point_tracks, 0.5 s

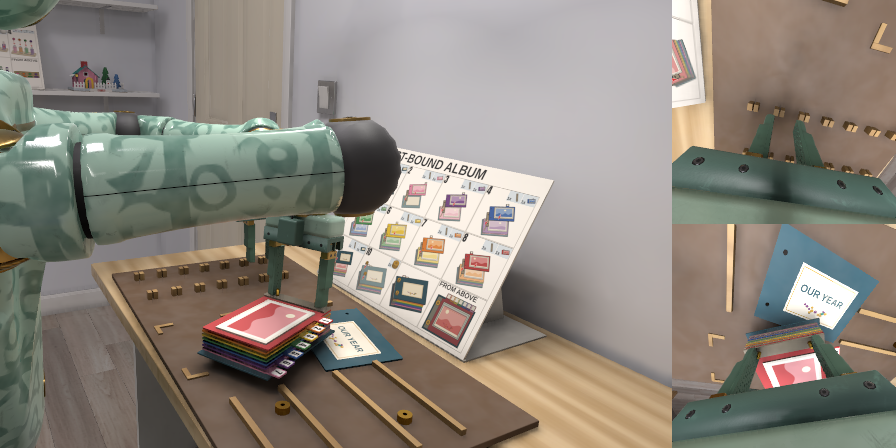R -57 102 844, -11 98 14, 86 17 -49, 74. L -144 57 1077, -4 97 26, -86 9 -50, 28. Camera 401, 5 -97 -25
0: (304.8, 211.7, 0.827)
1: (271.4, 284.5, 0.867)
2: (323.4, 298.7, 0.821)
10: (259.9, 190.9, 1.046)
11: (247.4, 254.5, 1.065)
12: (270.8, 251.4, 1.089)

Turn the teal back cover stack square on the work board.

0: (266.5, 207.4, 0.842)
1: (235.4, 283.8, 0.862)
2: (289.3, 289.5, 0.849)
10: (259.8, 190.9, 1.046)
11: (247.3, 254.5, 1.065)
12: (270.7, 251.4, 1.089)
